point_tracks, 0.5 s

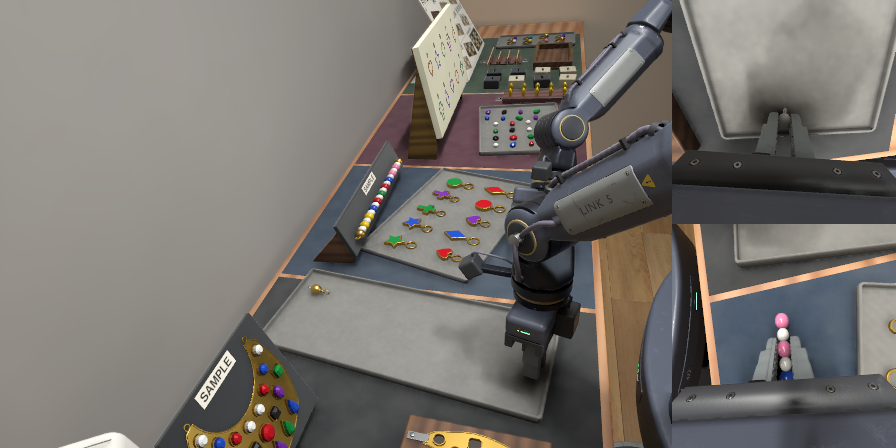R 343 64 909, -15 99 3, -87 -15 46, 15. L 268 188 724, 14 84 53, 57 -51 65, 13. Base. Camera 1440, -14 -84 -53
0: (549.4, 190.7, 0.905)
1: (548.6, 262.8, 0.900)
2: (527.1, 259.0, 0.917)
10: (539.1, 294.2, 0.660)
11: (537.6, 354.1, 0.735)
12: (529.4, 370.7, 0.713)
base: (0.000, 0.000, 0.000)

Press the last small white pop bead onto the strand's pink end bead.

0: (549.6, 190.7, 0.905)
1: (544.0, 261.9, 0.904)
2: (531.6, 259.8, 0.913)
10: (533.8, 277.9, 0.657)
11: (535.4, 341.2, 0.729)
12: (522.2, 354.4, 0.713)
